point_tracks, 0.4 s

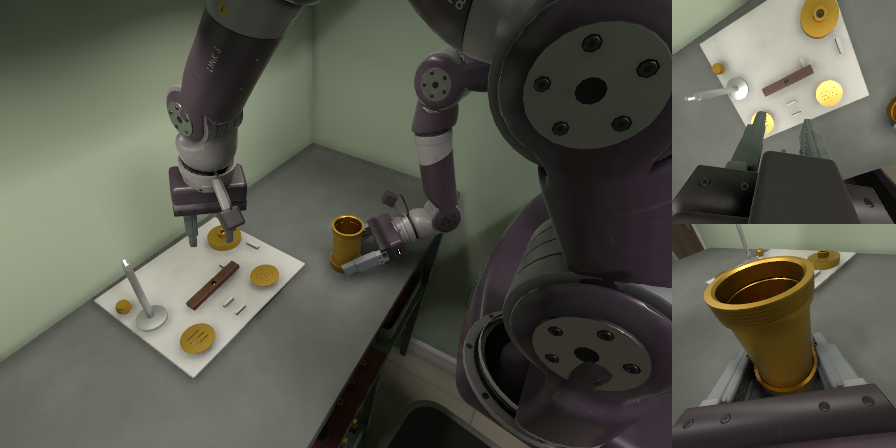R 18 68 775, -92 40 6, -23 -63 74, 66. L -196 15 571, -23 64 73, 92 -11 38, 42. Base. Camera 575, 4 -76 -65
0: (395.5, 232.5, 0.768)
1: (348.4, 269.5, 0.743)
2: (338.6, 241.1, 0.807)
10: (207.5, 176.0, 0.483)
11: (230.3, 230.2, 0.583)
12: (188.5, 234.9, 0.559)
base: (0.000, 0.000, 0.000)

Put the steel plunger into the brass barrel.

0: (395.3, 232.5, 0.768)
1: (347.7, 267.8, 0.747)
2: (338.9, 242.7, 0.803)
10: (140.9, 188.2, 0.442)
11: (164.0, 234.0, 0.549)
12: (126.6, 258.2, 0.507)
